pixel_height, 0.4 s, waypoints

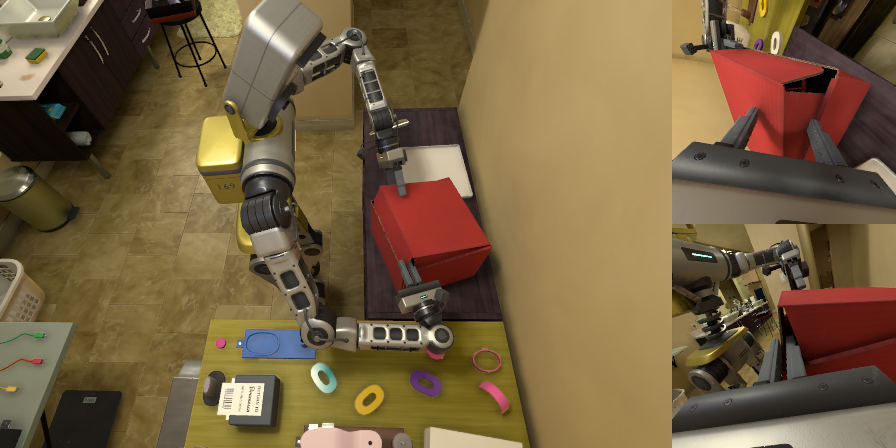R 138 901 426, -29 0 96, 95 10 29, 9. L 136 877 655, 22 67 -71, -19 75 64, 69. Base. Camera 1113, -5 85 53, 100 5 0

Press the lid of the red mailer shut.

R412278212500500500501 L397190234500500500501 B500500500
